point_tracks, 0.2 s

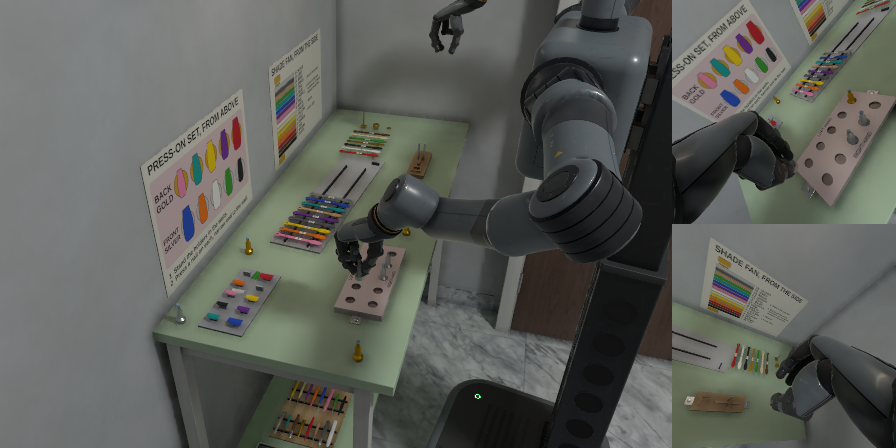R 296 -478 1553, 1 84 54, -75 -35 56, 22, tips 17 28 124, 25 66 125, 6 66 124, -13 40 66. L 48 82 1112, 0 84 54, 79 33 -52, 2, tips 17 -37 123, 24 -56 124, 6 -56 125, -14 -42 57. Base. Camera 790, 0 -84 -54
0: (448.8, -0.3, 1.488)
1: (451.1, 47.7, 1.542)
2: (437.9, 44.9, 1.565)
3: (0.017, 0.028, 0.124)
4: (0.025, 0.066, 0.125)
5: (0.006, 0.066, 0.124)
6: (-0.013, 0.040, 0.066)
10: (361.1, 212.4, 1.047)
11: (364.6, 267.2, 1.106)
12: (355.3, 263.0, 1.118)
13: (0.017, -0.037, 0.123)
14: (0.024, -0.056, 0.124)
15: (0.006, -0.056, 0.125)
16: (-0.014, -0.042, 0.057)
base: (0.000, 0.000, 0.000)

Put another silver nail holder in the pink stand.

0: (448.7, -0.5, 1.488)
1: (451.1, 47.5, 1.541)
2: (437.8, 44.8, 1.565)
3: (0.017, 0.027, 0.124)
10: (364.3, 213.1, 1.050)
11: (367.4, 267.6, 1.109)
12: (359.1, 263.8, 1.120)
13: (0.018, -0.046, 0.120)
14: (0.024, -0.051, 0.123)
15: (0.006, -0.052, 0.123)
16: (-0.013, -0.042, 0.057)
